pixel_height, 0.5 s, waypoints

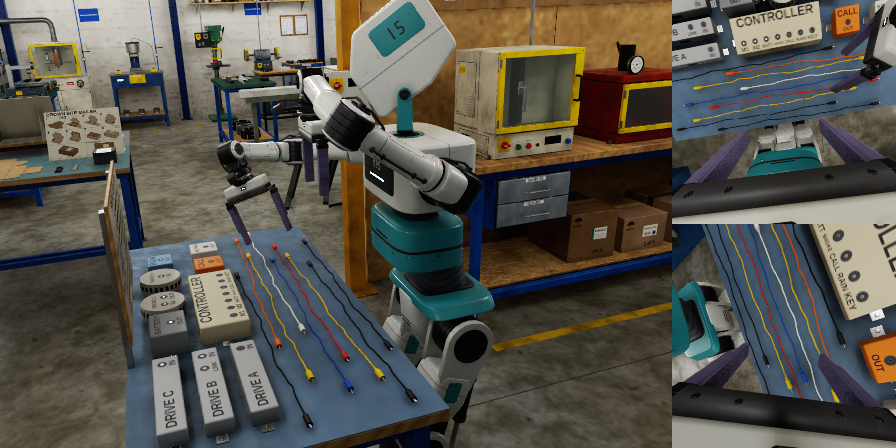R -225 587 1577, 35 93 -11, -91 37 20, 128. L -66 397 1420, 0 100 0, -30 0 96, 128. Base. Camera 720, -1 34 94, 100 4 0

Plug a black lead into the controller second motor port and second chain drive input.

R266234133504490503500 L316182324500500500500 B500500500
